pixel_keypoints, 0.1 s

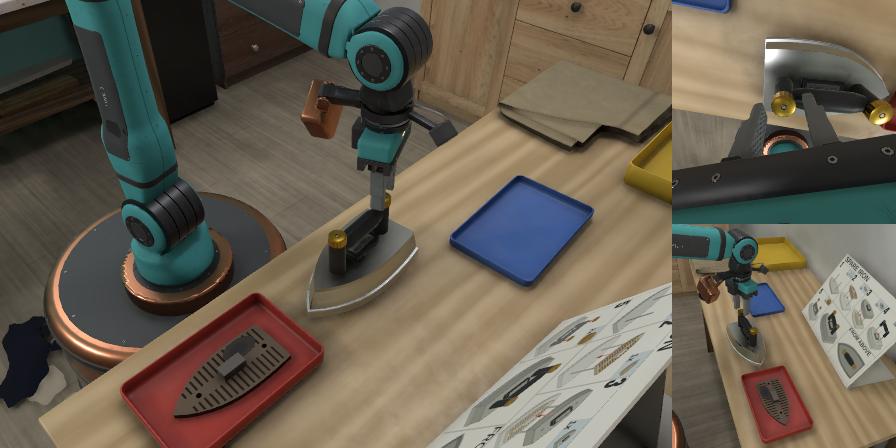R 69 -48 855, 1 74 67, -34 64 -69, 40. Camera 668, -1 -74 -68

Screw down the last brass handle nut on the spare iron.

R531305485539401483534436477
